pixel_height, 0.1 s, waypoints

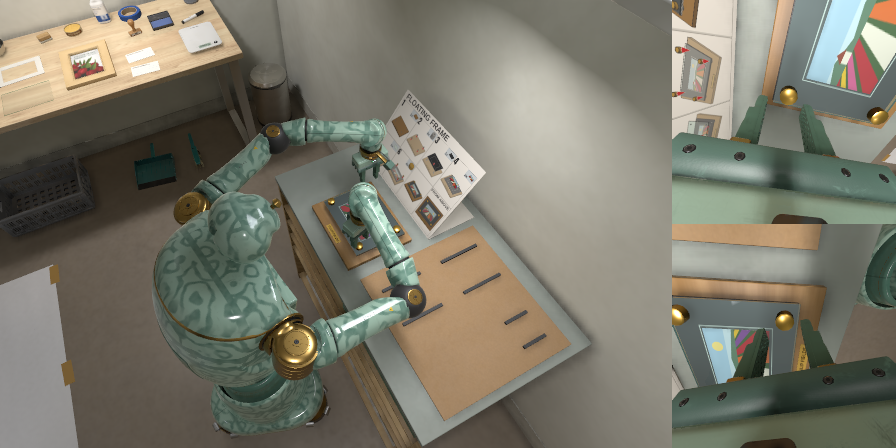R 49 1106 661, -2 100 -1, -73 -2 -69, 40. L 88 1099 905, 1 100 0, -89 1 -46, 40. Base. Camera 1201, -2 84 55, 100 2 0

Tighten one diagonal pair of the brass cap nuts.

R358243072500501500501 L367181082500500500501 B500500499
